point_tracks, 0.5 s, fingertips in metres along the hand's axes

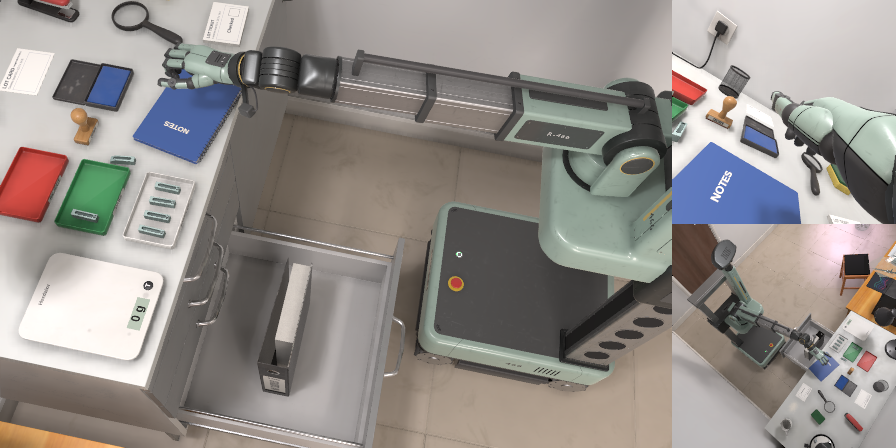R -288 -271 1270, -47 24 85, -79 -53 -29, 0, tips 64 95 79, 23 80 105, 5 84 111, -14 78 106. Camera 2037, 6 -45 -89
0: (208.0, 58.7, 1.168)
1: (194.1, 89.3, 1.273)
2: (185.5, 83.3, 1.267)
3 thumb: (0.064, 0.095, 0.079)
4 index: (0.023, 0.080, 0.105)
5 middle: (0.005, 0.084, 0.111)
6 ring: (-0.014, 0.078, 0.106)

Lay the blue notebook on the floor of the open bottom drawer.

0: (187.6, 71.0, 1.223)
1: (175.9, 99.3, 1.328)
2: (167.5, 93.5, 1.322)
4 index: (0.023, 0.081, 0.106)
6 ring: (-0.013, 0.079, 0.106)
